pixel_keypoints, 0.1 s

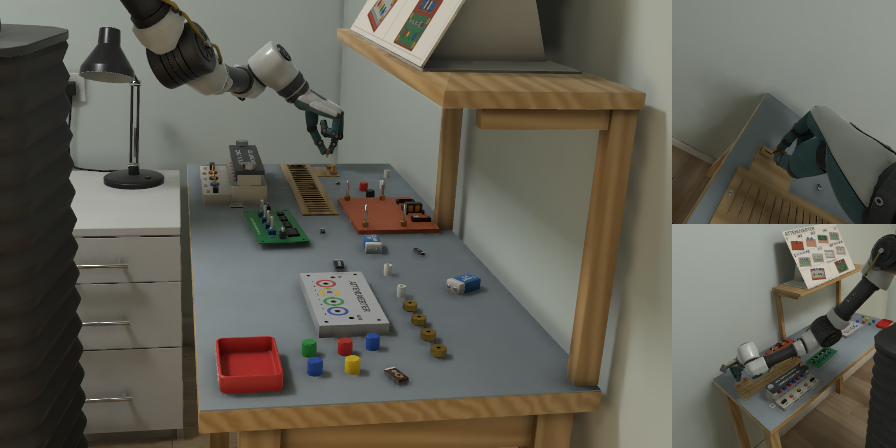R -20 -163 1891, 6 94 32, 98 -12 14, 0, tips 15 40 124, 16 55 125, 6 44 67, -10 40 59, -21 40 53. Base. Camera 474, 4 -95 -31

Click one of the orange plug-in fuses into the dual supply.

R470302489469386489478384489t502515494i503486494m500500498r500501499l500501499 B500500500
